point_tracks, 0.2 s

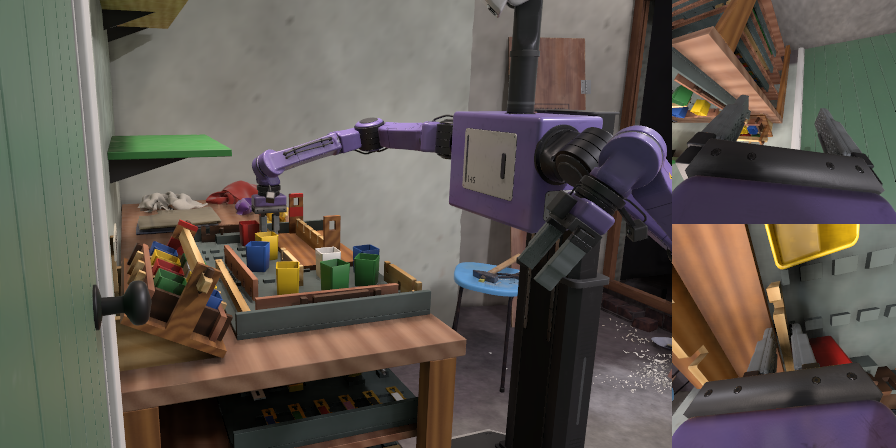R -198 35 1704, -1 97 23, -94 7 -34, 24. L 308 67 875, -57 79 23, -8 22 -97, 94. Base. Camera 470, 1 -97 -23
0: (267.9, 194.9, 1.676)
1: (275.8, 234.1, 1.711)
2: (261.2, 235.2, 1.696)
10: (590.0, 204.7, 0.847)
11: (547.1, 278.9, 0.820)
12: (527.7, 256.5, 0.930)
base: (0.000, 0.000, 0.000)

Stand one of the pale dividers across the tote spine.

0: (268.1, 194.9, 1.677)
1: (272.7, 234.4, 1.708)
2: (264.1, 235.0, 1.699)
10: (590.0, 204.7, 0.847)
11: (547.0, 279.0, 0.820)
12: (527.6, 256.6, 0.930)
